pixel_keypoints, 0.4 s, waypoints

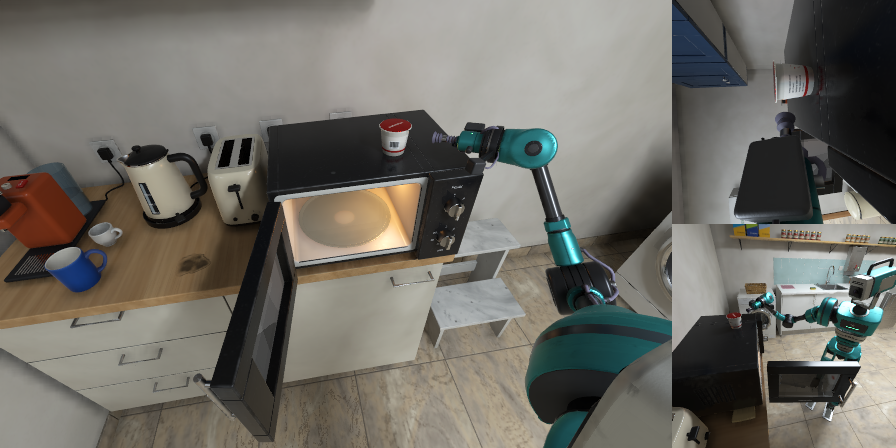R 209 -184 640, -83 -26 50, 27 59 76, 40. Camera 1492, -5 -74 -67

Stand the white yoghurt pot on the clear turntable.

R642380528583364551584375503
